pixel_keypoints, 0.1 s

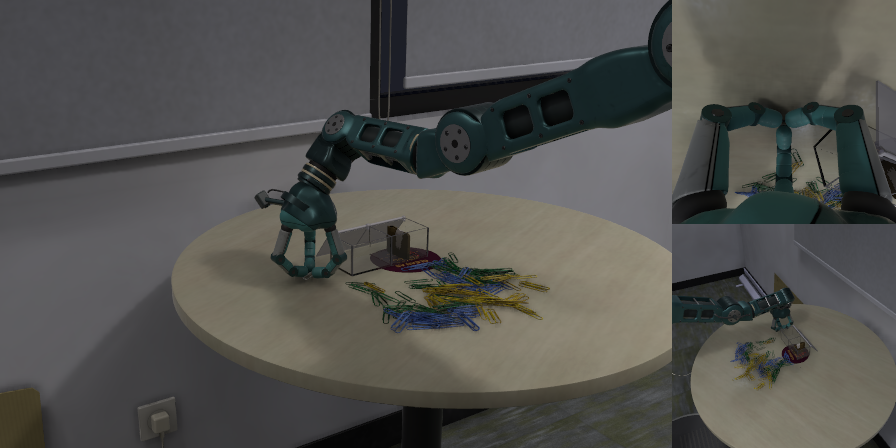R -44 87 1346, 0 95 32, 86 -16 48, 8, tips 0 -12 135, 9 5 135, -13 7 136. Camera 524, 0 -95 -32

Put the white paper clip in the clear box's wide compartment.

R474463495467567498478564496t500500499i498498498m505497497
